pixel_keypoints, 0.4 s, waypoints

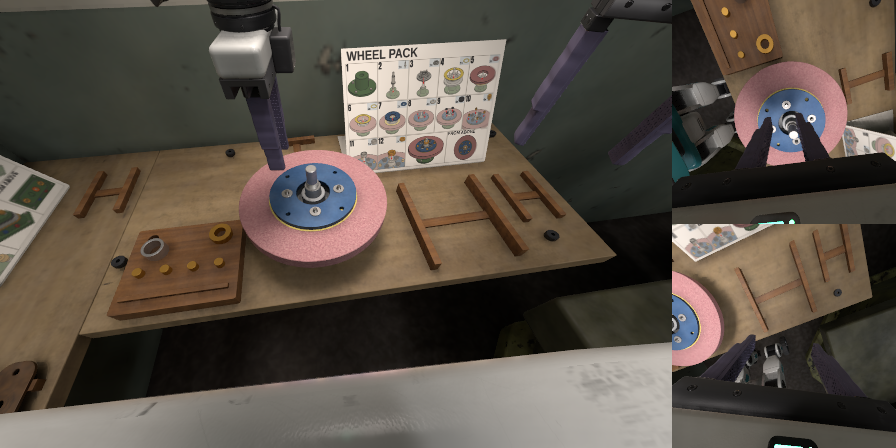R 290 -102 295, 0 59 81, 93 29 -21, 96. L -93 -117 388, 1 58 82, -1 -82 58, 40. Base. Head -5 54. Camera 481, 0 -59 -81

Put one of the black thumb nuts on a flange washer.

R847188500682361500789392500 L294298462352398472340437467 B500500500 E500500
